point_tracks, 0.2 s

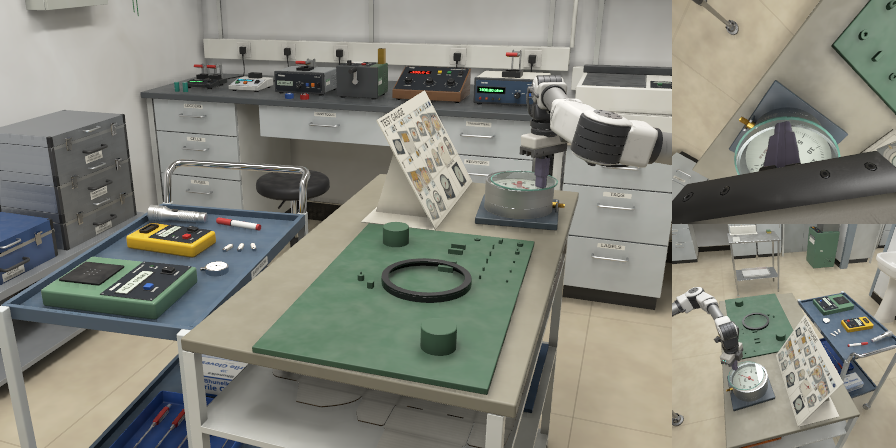R 496 -101 1755, 3 94 34, -85 20 -49, 0. Base. Camera 632, -2 -94 -35
0: (543.6, 132.4, 1.714)
1: (543.0, 180.5, 1.760)
2: (537.1, 181.9, 1.750)
base: (0.000, 0.000, 0.000)

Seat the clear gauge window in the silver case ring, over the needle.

0: (540.4, 133.1, 1.725)
1: (539.9, 180.9, 1.771)
2: (534.1, 182.3, 1.761)
